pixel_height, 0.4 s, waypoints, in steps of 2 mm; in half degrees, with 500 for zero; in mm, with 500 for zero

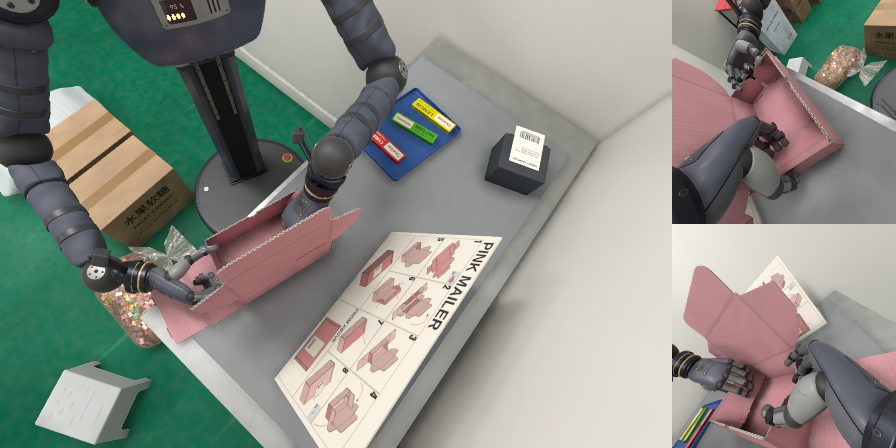R -188 685 152, 82 17 55, 56 -1 -83, 46, tips 21 5 123, 15 89 124, 6 43 75, -10 40 66, -21 39 60. L -14 707 256, 25 97 0, 79 -21 58, 42, tips 16 -19 124, 21 -77 125, 4 -76 125, -12 -73 122, -28 -75 109. Camera 1617, 6 94 34, 100 -7 0

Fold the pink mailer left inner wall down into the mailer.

R223267463501500501501t495500501i497502500m500500500r500500500l501500501 L311225450501500499488t500493499i500506499m500506499r500504500l500504500
